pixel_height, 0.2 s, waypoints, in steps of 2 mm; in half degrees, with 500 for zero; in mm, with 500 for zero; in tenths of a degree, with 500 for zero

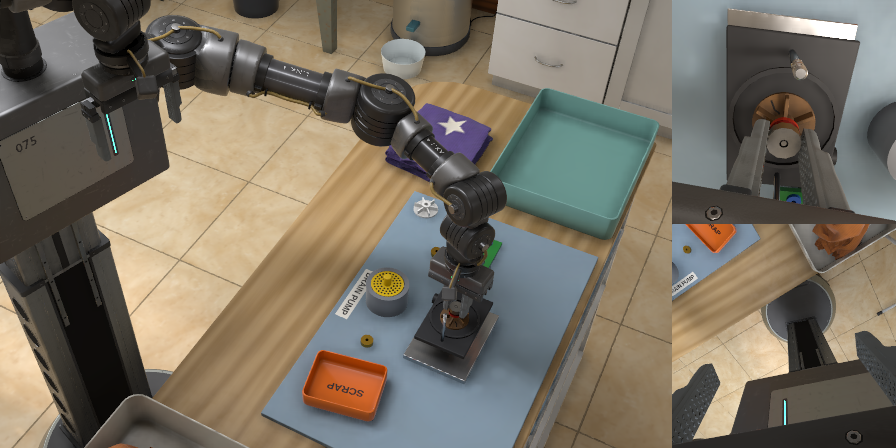R -284 808 967, 0 100 0, -73 0 -69, 110. L 222 1326 1062, 0 100 0, -82 0 58, 25. Base. Camera 2281, 0 72 70, 100 1 0

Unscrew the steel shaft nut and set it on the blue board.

R138130737 L455305478500437499490 B500500500
